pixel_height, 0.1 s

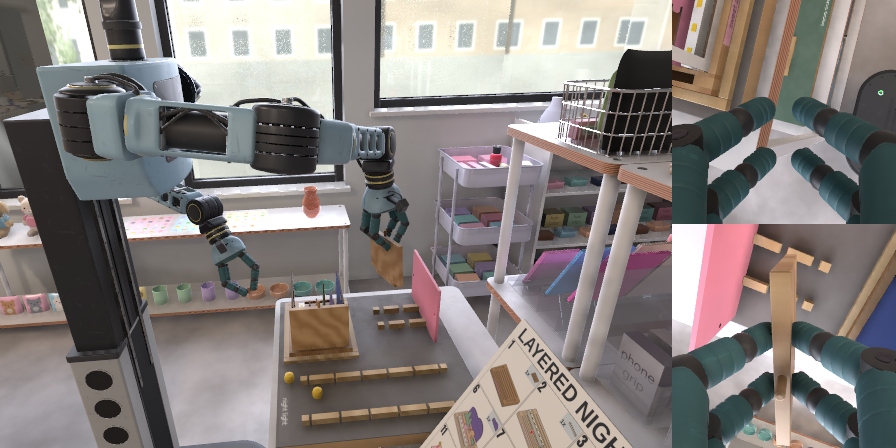R 101 409 856, 12 99 6, -89 14 -44, 3, tips 19 -10 129, 19 10 130, -19 10 130, -19 -10 130. L -229 555 908, 47 81 -36, -88 37 -31, 9, tips 19 13 131, 19 -13 131, -19 -13 131, -19 13 131. Base. Camera 637, -1 39 92, 100 2 0

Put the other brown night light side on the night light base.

R365227254499460503497t500524485i500464473m500463472r500536472 L247287082500500500499i500501500
